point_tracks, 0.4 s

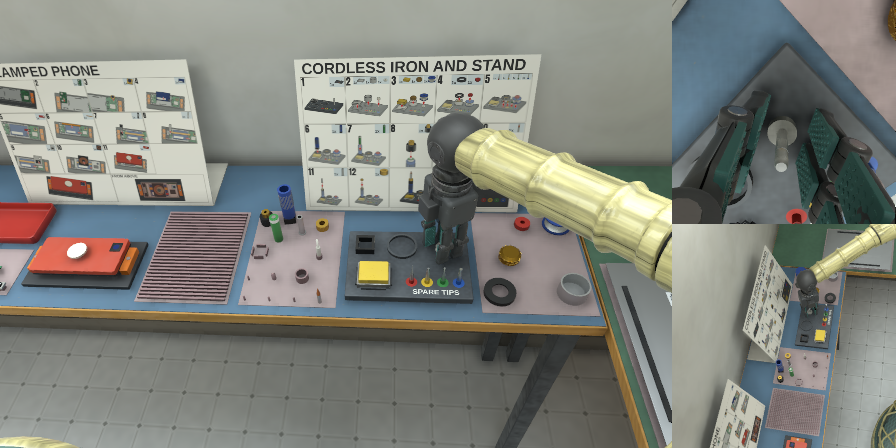R 193 35 916, 6 67 74, 40 67 -63, 34. Camera 755, -7 -67 -74
0: (448.6, 195.1, 0.827)
1: (434.1, 232.0, 0.933)
2: (449.9, 252.5, 0.899)

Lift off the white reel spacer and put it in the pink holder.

0: (448.1, 194.9, 0.827)
1: (438.6, 238.2, 0.923)
2: (444.5, 245.8, 0.910)
